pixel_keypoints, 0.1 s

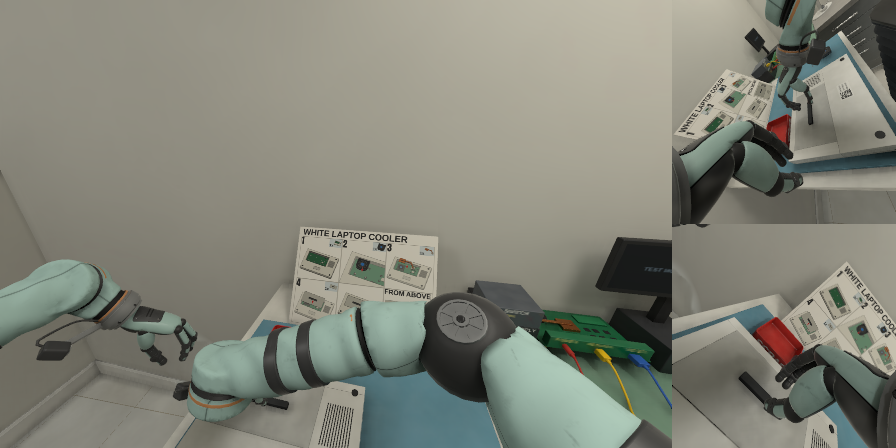R -132 322 456, 1 93 37, 21 -36 91, 23, tips 13 22 104, 18 58 105, 4 58 105. L -310 251 446, 1 94 35, -93 14 -35, 19, tips 13 -24 105, 18 -55 105, 4 -55 105. Base. Camera 542, -1 -94 -35

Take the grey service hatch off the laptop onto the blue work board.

R423680501425767497437730508t500500500i500500500m500501500 L319619499323702496350691501t500500500i500500500m500500501 B500500500
